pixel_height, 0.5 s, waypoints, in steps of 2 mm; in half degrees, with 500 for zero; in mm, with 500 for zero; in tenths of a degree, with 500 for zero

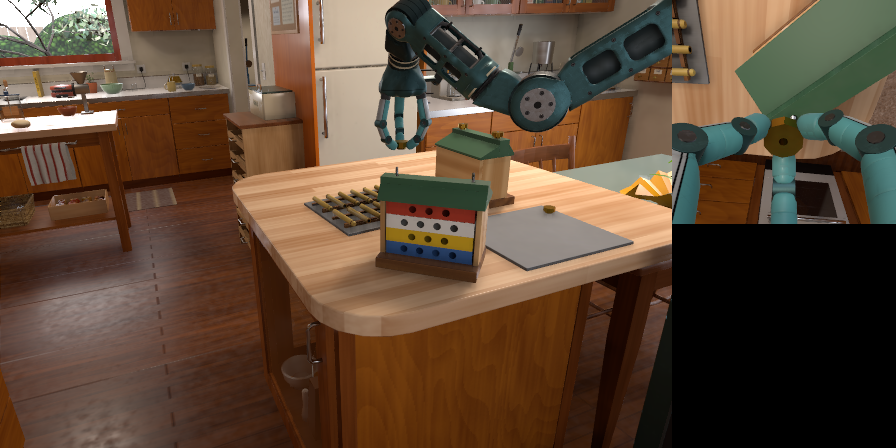R 127 208 978, -1 100 0, -1 0 -100, 23, tips 0 -20 152, 17 10 152, -17 10 152. Base. Camera 1377, -1 37 93, 100 3 0

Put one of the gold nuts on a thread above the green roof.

R399141584500501500485t500512495i488490493m513490493 B500500500
